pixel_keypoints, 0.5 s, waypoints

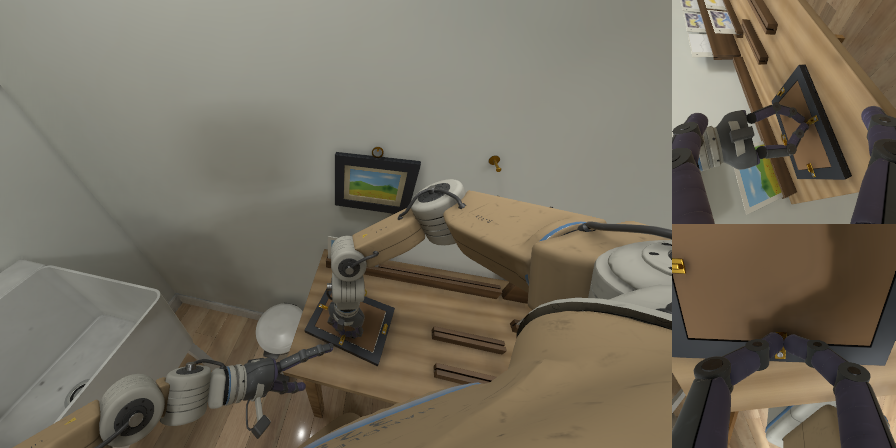R 26 304 692, 0 72 69, 92 27 -29, 0, tips 0 -9 146, 0 7 145. L -51 312 532, 82 16 55, -43 80 41, 126, tips 0 75 146, 0 -74 147. Base. Head -31 43. Camera 740, 0 -72 -69

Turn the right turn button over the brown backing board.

R516625490512653494517660487t500504500i500498502 L421731497463742498490685497 B500500500 E500500
